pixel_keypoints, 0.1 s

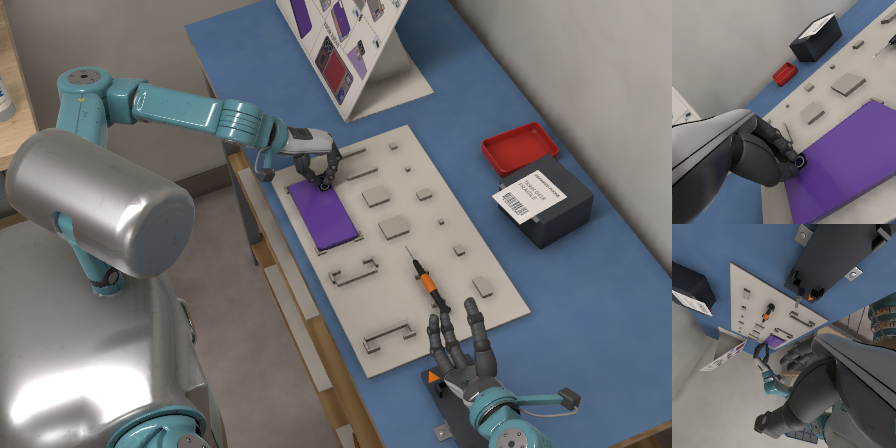R 163 126 1283, -22 -94 25, -34 31 89, 76, tips 15 1 124, 24 92 125, 7 92 125. L -26 -85 1711, 18 60 78, -89 44 -14, 4, tips 14 -37 124, 24 -53 125, 7 -60 127. Base. Camera 1305, -9 -63 -78

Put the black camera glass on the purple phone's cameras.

R640764500634622499601646502t500500500i500500500m500500500 L473369505481438505490431504t501493498i500500500m499506497 B500500500
